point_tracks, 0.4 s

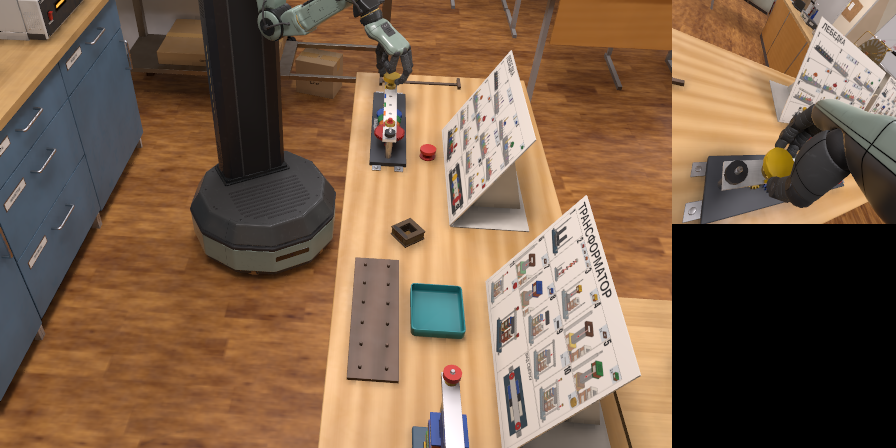R 163 -435 1900, -2 75 66, 78 43 -46, 40, tips 19 26 149, 31 85 150, 9 85 150, -13 52 68. Base. Camera 1053, 2 -75 -66
0: (394.1, 35.1, 1.821)
1: (382.4, 70.5, 1.914)
2: (399.3, 77.1, 1.887)
3: (0.019, 0.026, 0.149)
4: (0.031, 0.085, 0.150)
5: (0.009, 0.085, 0.150)
6: (-0.013, 0.052, 0.068)
base: (0.000, 0.000, 0.000)

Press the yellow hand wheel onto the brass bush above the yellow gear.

0: (394.1, 35.8, 1.822)
1: (384.4, 72.0, 1.912)
2: (397.1, 77.0, 1.892)
3: (0.023, 0.054, 0.141)
4: (0.029, 0.071, 0.147)
5: (0.008, 0.072, 0.146)
